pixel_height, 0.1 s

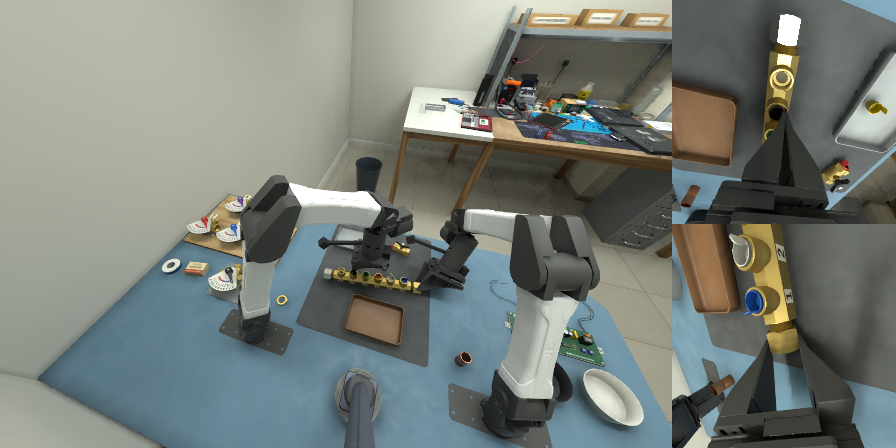R 253 619 343, -39 82 -41, 16 50 85, 31. L 55 580 381, 1 100 1, 23 -1 97, 0. Camera 645, 0 72 70, 100 0 0

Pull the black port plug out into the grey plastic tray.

R418284026500500500490 L353266067499483500500
